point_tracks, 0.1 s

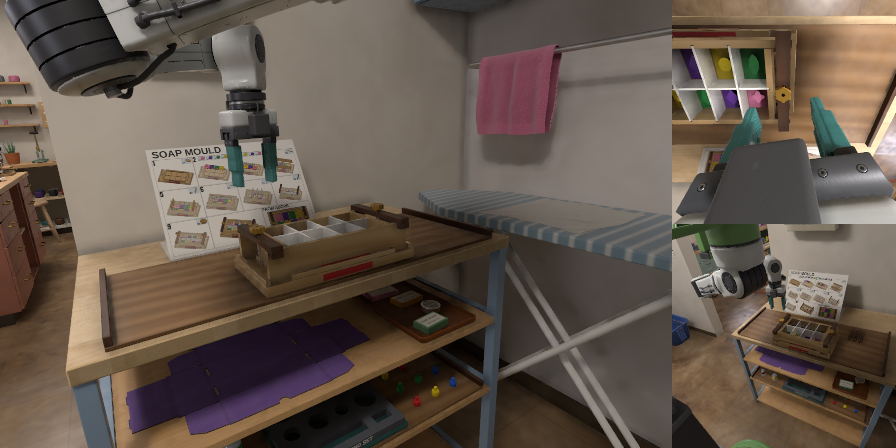R -153 -88 738, 5 96 26, -75 21 -63, 60. Base. Camera 1162, -5 -96 -26
0: (247.0, 110.8, 0.706)
1: (271.8, 173.9, 0.763)
2: (234.8, 179.6, 0.712)
base: (0.000, 0.000, 0.000)

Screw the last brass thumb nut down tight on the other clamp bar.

done
